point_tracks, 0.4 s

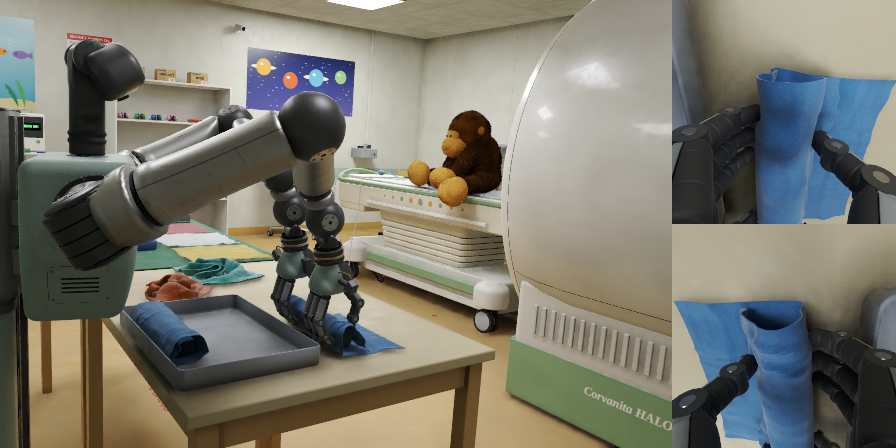R 3 215 1203, 10 96 25, -84 22 -49, 48, tips 0 -33 145, 23 31 146, 0 33 147, -23 33 146. L -75 195 1322, 10 97 24, 84 -21 50, 49, tips 0 34 145, 23 -27 146, 0 -33 147, -23 -33 147. Base. Camera 1233, 5 -99 -15
0: (330.2, 272.9, 1.173)
1: (350.3, 323.2, 1.219)
2: (322.2, 333.5, 1.186)
3: (0.000, -0.033, 0.145)
4: (0.023, 0.031, 0.146)
5: (0.000, 0.033, 0.147)
6: (-0.023, 0.033, 0.146)
10: (295.8, 258.9, 1.293)
11: (315.0, 305.5, 1.339)
12: (288.1, 314.1, 1.304)
13: (0.000, 0.034, 0.145)
14: (0.023, -0.027, 0.146)
15: (0.000, -0.033, 0.147)
16: (-0.023, -0.033, 0.147)
base: (0.000, 0.000, 0.000)

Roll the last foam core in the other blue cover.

0: (339.7, 273.6, 1.185)
1: (347.5, 328.8, 1.218)
2: (325.6, 332.5, 1.190)
3: (0.000, -0.024, 0.143)
4: (0.023, 0.027, 0.145)
5: (0.000, 0.028, 0.146)
6: (-0.023, 0.028, 0.146)
10: (303.8, 259.8, 1.305)
11: (312.8, 310.7, 1.337)
12: (291.4, 313.8, 1.308)
13: (0.000, 0.025, 0.143)
15: (0.000, -0.026, 0.146)
16: (-0.023, -0.027, 0.146)
